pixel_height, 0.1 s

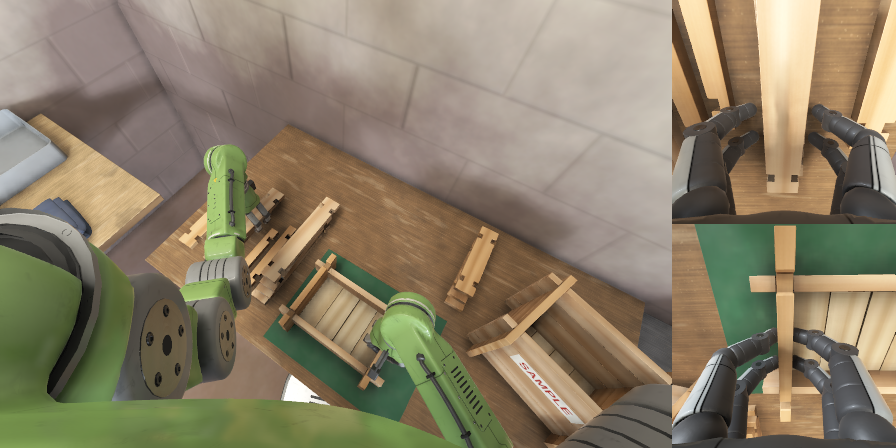R 118 760 107, 0 100 0, -83 1 56, 8, tips 19 -10 146, 18 14 145, -18 13 146, -18 -11 145. L -257 803 480, 0 100 0, -81 0 58, 61, tips 19 38 146, 18 -39 146, -18 -39 146, -18 38 146. Base. Head 13 60. Camera 832, 0 87 50, 100 0 0

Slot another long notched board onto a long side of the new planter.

R386345071500500500492t500523487i500466478m500465478r500533479 L250217029500500500499t500498500i500503500m500502500r500498500 B500500500
